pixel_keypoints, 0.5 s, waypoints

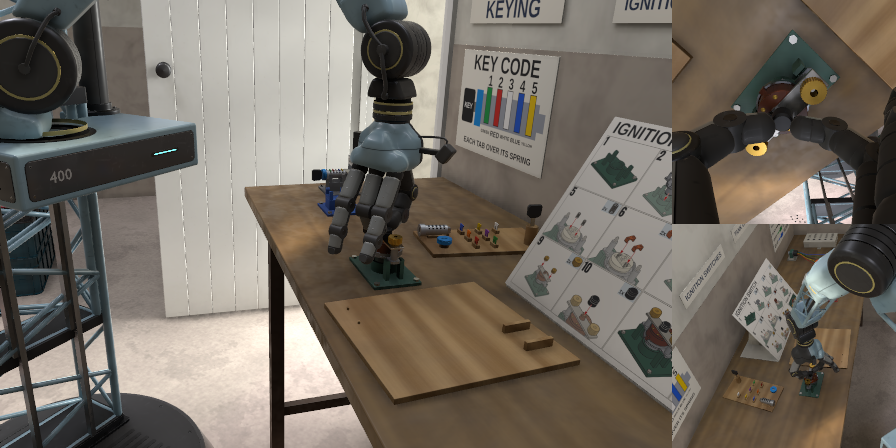R 79 10 894, -3 94 33, -57 25 -78, 12, tips 0 -20 157, 30 104 173, 0 16 159, -30 96 175. Camera 376, 3 -94 -33

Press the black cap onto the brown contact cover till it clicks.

R552399500550507495544511506t500514492i500504497m500477487r500499500
